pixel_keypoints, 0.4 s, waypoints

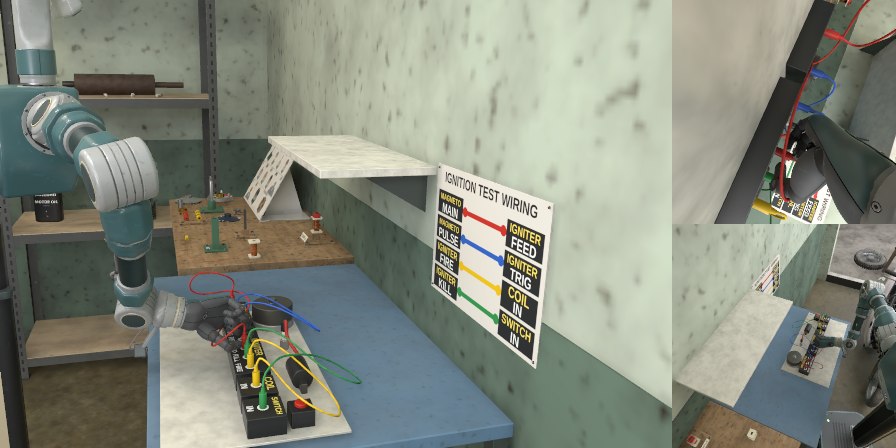R -170 230 1214, 85 46 -25, 37 -21 90, 12, tips 18 27 107, 17 65 108, 6 43 74, -10 40 66, -22 40 58. Base. Camera 584, 2 -97 -25

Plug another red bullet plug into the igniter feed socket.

R359626503403677501412666505t499500500i500500500m500500500r500500500l501499502 B500500500
